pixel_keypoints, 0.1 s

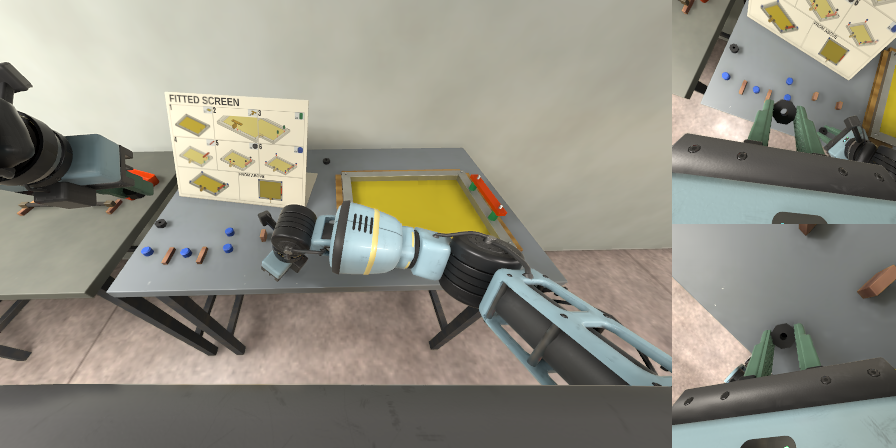R -137 112 574, -31 48 82, 52 -64 57, 26. L -320 -55 351, -10 11 99, 98 -13 12, 26. Base. Head 0 48. Camera 517, 0 -67 -74

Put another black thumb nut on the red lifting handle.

R450526464442561483447551458 L207402502305446497291448506 B500500500 E500500
